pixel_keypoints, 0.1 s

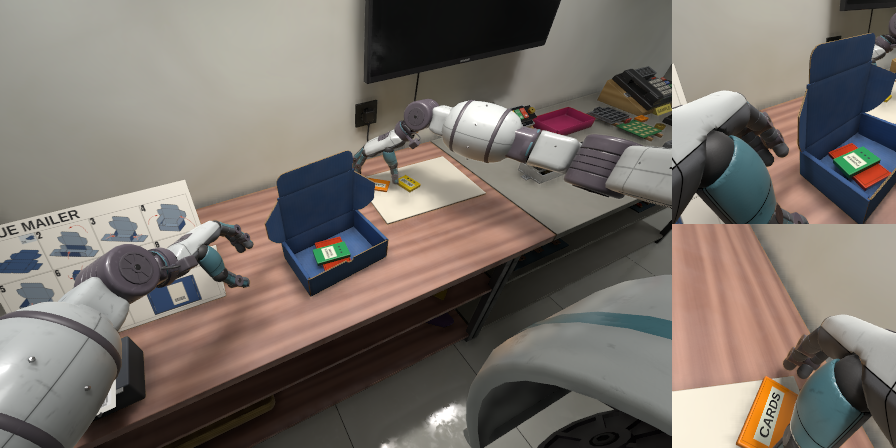R 135 -161 1098, 3 72 70, -95 -20 24, 110, tips 21 -7 153, 30 123 155, 6 123 155. L -200 81 699, 51 46 73, 13 79 -59, 70, tips 22 -13 153, 30 -103 154, 6 -103 154. Base. Camera 697, -4 -72 -69

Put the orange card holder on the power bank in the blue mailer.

R541388514556438514521430512t500500500m500500500 L360519500t500500500i500500500m500500500 B500500500
